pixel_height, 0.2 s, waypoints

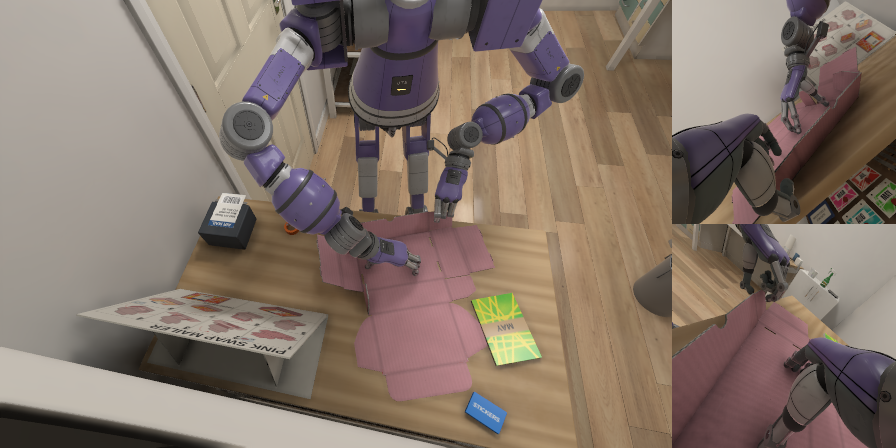R 64 814 374, 1 100 -1, 100 -1 0, 96, tips 15 -13 123, 21 104 125, 6 104 123, -12 107 121. L 203 791 500, -13 92 -37, 32 39 86, 22, tips 16 -21 107, 16 -73 108, 6 -44 74, -10 -40 66. Base. Camera 828, -8 84 53, 100 10 0

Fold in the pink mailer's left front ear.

R388265000502500506500t500501500i500503499m496502504r500500500 L437217035500500501499t500500500i500500500m500500500r500500500 B500500500
